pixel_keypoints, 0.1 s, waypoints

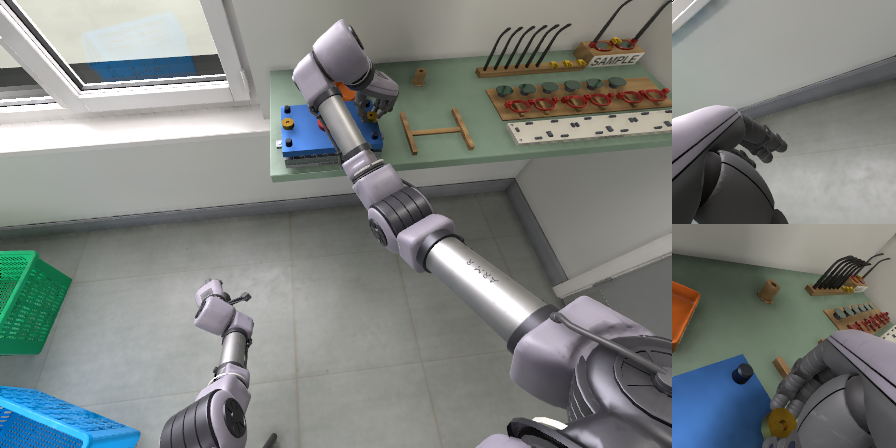R 86 -271 713, 0 49 87, 82 -50 28, 21, tips 14 28 124, 22 63 125, 5 65 125, -12 43 56, -28 40 51. L -346 235 907, 0 49 87, 62 68 -38, 96, tips 15 12 123, 26 -105 124, 5 -106 125, -16 -106 122, -40 -102 103. Base. Camera 1384, 0 -49 -87

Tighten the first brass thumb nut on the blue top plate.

R540266501526342499541330502t500498500i500501500m500501500r500499500l500499500 L375593499t500500500m500500500 B500500500
